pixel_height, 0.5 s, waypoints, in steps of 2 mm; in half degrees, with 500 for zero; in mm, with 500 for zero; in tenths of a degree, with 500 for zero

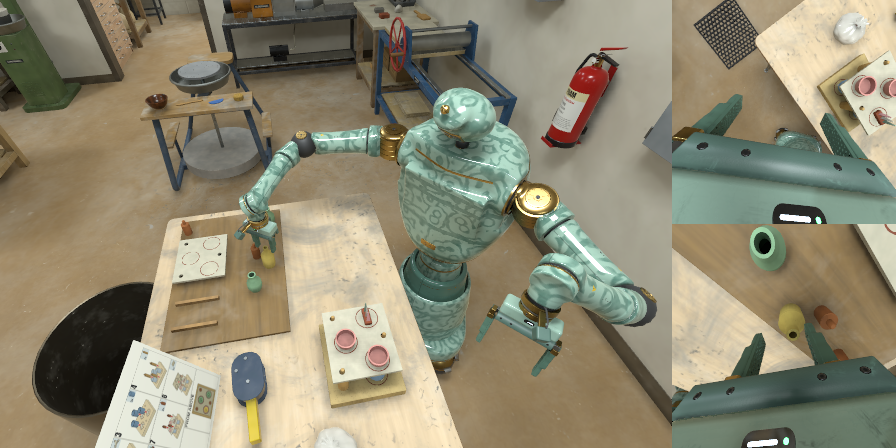R -279 954 825, 1 100 -1, -91 1 41, 56. L 352 747 332, -23 94 -26, -78 -2 62, 110. Base. Camera 1828, -2 72 70, 100 3 0

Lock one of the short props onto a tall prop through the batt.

R251238427500512501499 L507352541 B500500501
